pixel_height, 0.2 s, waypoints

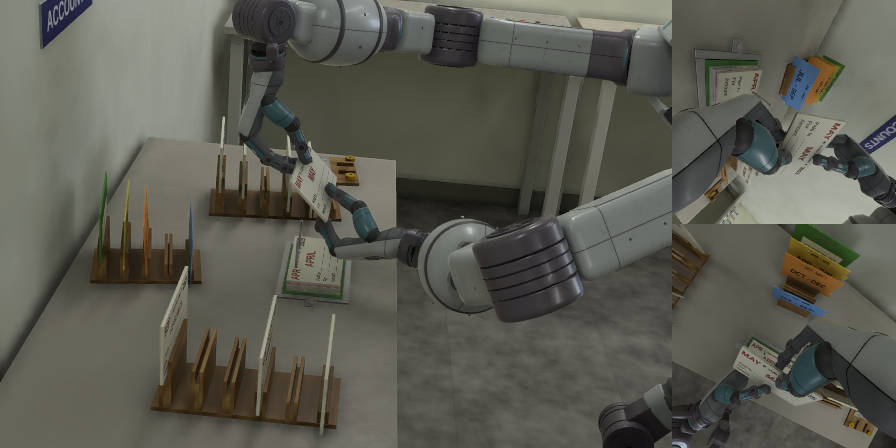R -11 689 1729, 70 71 -3, -71 70 4, 3, tips 21 46 154, 34 71 155, 3 69 155. L 47 751 1720, -55 -54 64, 66 -75 -6, 0, tips 21 -47 152, 30 -65 155, 6 -67 154. Base. Camera 907, 4 42 91, 100 -8 0

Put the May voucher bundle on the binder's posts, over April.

R289151227500500500511t500493499i500506499m501508499 L330200147500500494500t505466484i499525488m501512494 B500500500
